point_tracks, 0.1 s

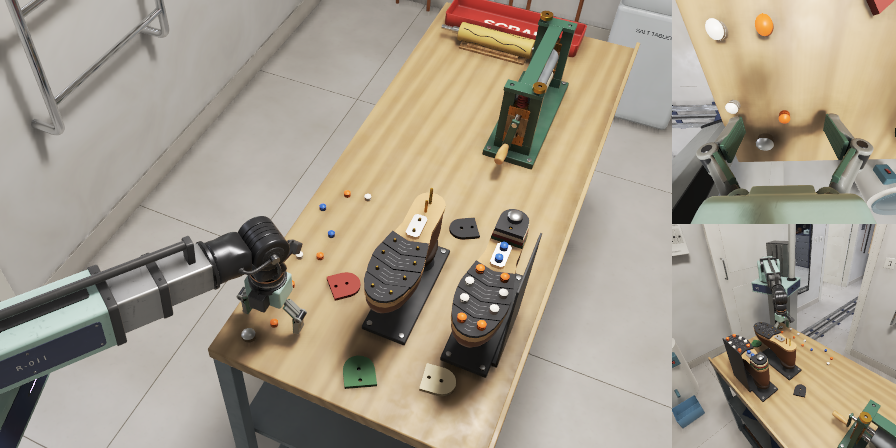R -120 182 1425, 1 66 75, 90 32 -29, 96. Base. Camera 1210, -1 -66 -75
0: (267.3, 280.6, 1.335)
1: (246.1, 307.6, 1.442)
2: (299.3, 329.0, 1.408)
base: (0.000, 0.000, 0.000)

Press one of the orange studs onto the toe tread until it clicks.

0: (267.3, 281.1, 1.336)
1: (246.1, 308.0, 1.443)
2: (299.3, 329.4, 1.409)
